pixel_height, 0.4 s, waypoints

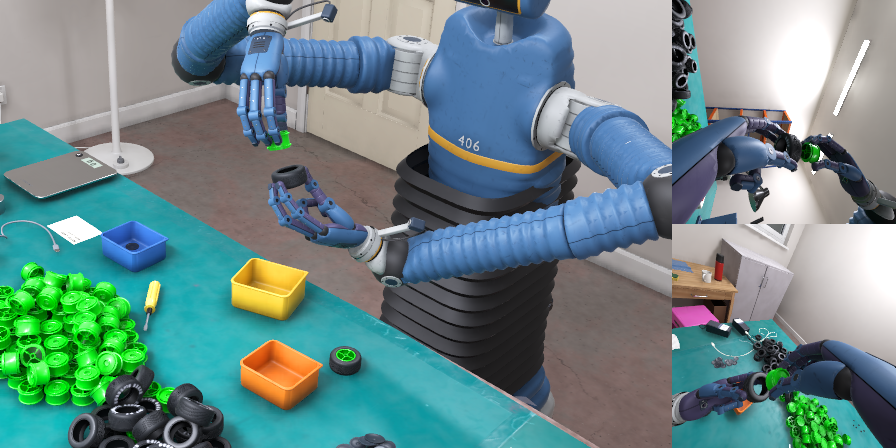R -47 559 1317, 25 96 -12, -30 -4 -95, 30, tips 15 44 143, 23 89 142, 6 89 142, -10 99 137. L 0 635 1307, -49 -80 34, 66 -9 74, 49, tips 15 -51 143, 26 -114 141, 6 -114 142, -9 -28 62. Camera 979, 3 49 87, 100 -7 0

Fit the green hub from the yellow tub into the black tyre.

R286138400502499498485t504527493i498485499m501484497r500499500 L308173344500500500485t506461485i498522504m500522501r500501500
